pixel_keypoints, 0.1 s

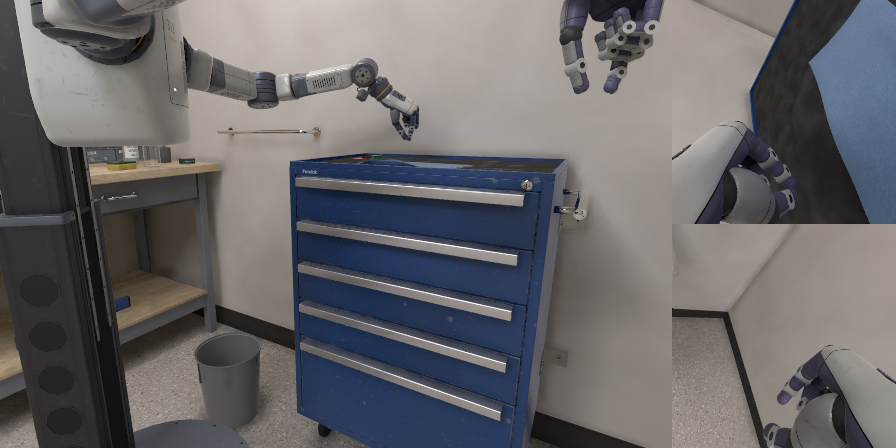R 303 -167 459, 2 99 14, 99 -4 14, 11, tips 15 28 125, 15 65 126, 6 44 74, -10 40 66, -22 39 59. L 214 -265 1190, 21 77 60, -92 -6 40, 0, tips 13 -41 123, 18 -52 125, 6 -44 68, -10 -41 61, -21 -40 55. Base. Camera 1057, 0 -97 -23

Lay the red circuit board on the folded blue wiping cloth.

R766130501744285500771286501t500499500i500500500m500500500r500500500l500500500 L559312530558370523567370519t501511501i499488501m500500504r500500502l500501502 B500500500
